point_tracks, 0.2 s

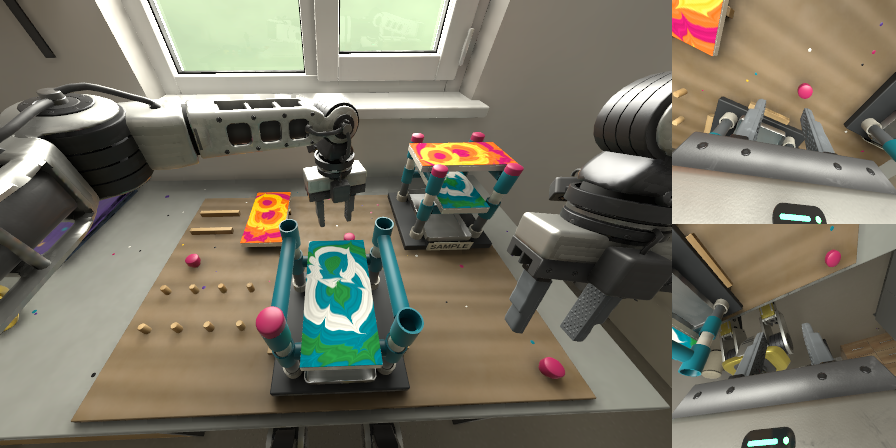R 235 111 251, -4 90 43, 99 10 -11, 50. L -3 -14 495, 0 71 70, 96 -21 21, 50. Base. Head -2 45. Camera 461, 0 -71 -71
0: (605.1, 225.8, 0.199)
1: (511.4, 317.2, 0.255)
2: (579.4, 326.3, 0.247)
10: (333.6, 168.6, 0.411)
11: (348.7, 213.5, 0.503)
12: (318.6, 219.7, 0.488)
base: (0.000, 0.000, 0.000)
head: (-0.037, 0.784)

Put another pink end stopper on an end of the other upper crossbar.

0: (638.9, 247.3, 0.210)
1: (538.0, 325.8, 0.271)
2: (603.6, 336.2, 0.262)
10: (349.3, 175.0, 0.440)
11: (361.1, 216.1, 0.531)
12: (332.9, 222.1, 0.517)
